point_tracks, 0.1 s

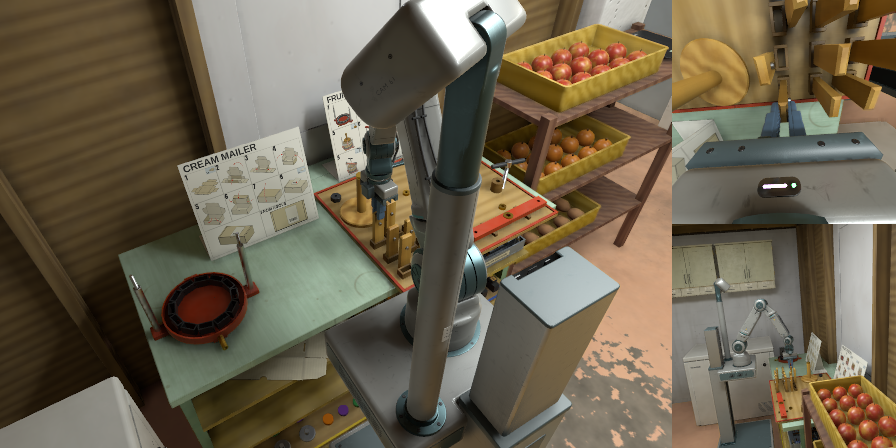R 117 -30 1322, 5 74 67, 51 56 -66, 11. Base. Camera 1005, -5 -74 -67
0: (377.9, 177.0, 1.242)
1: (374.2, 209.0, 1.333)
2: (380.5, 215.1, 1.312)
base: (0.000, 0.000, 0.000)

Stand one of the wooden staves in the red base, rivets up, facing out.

0: (376.0, 169.2, 1.223)
1: (373.6, 203.2, 1.310)
2: (377.6, 207.3, 1.296)
